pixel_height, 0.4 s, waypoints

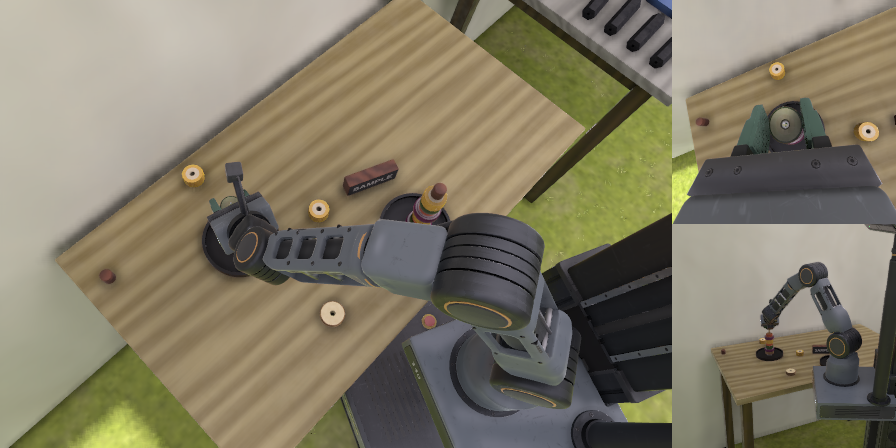R -121 809 349, -40 60 69, 86 -2 51, 39. Base. Camera 1000, 8 93 36, 100 -8 0

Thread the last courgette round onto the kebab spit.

R232210157500500500496 B500500500
